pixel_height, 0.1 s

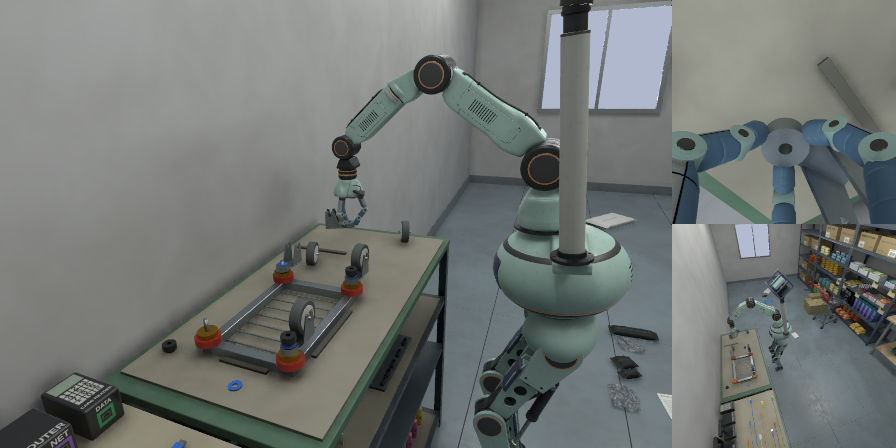R 22 507 1417, 0 100 0, -100 0 9, 30, tips 0 -22 145, 20 12 146, -20 12 146. Base. Camera 607, -2 34 94, 100 4 0

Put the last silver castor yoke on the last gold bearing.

R345217111500534500485t500516493i477487487m522488487 B500500500
